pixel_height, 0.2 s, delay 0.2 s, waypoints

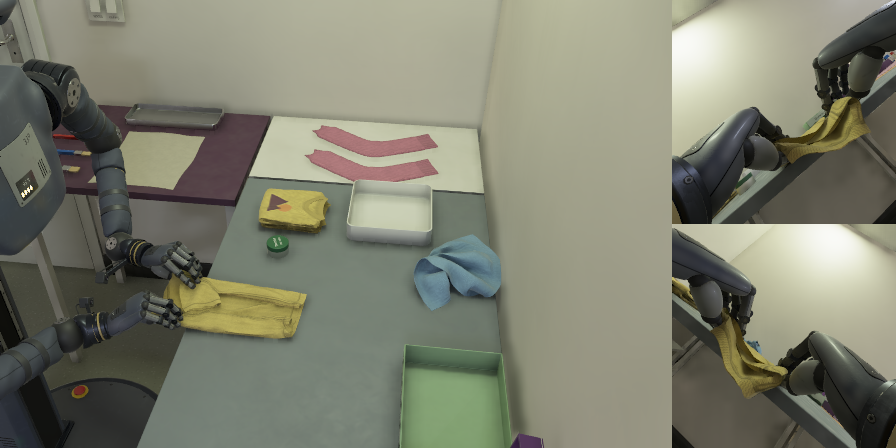R -339 1018 1008, 85 50 16, 47 -86 20, 0, tips 15 38 125, 21 52 126, 4 53 126, -13 47 122, -28 49 109. L -324 1018 1115, 79 51 -35, -42 85 31, 1, tips 16 -37 126, 23 -52 126, 4 -52 126, -12 -47 122, -27 -49 110. Base. Camera 1042, 1 60 80, 100 -1 0

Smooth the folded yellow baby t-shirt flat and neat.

R178307049500500513500t502519493i499490496m500495498r500500500l500500500 L193274049503499513499t501479493i498511496m500505497r500501500l500500500 B500500500
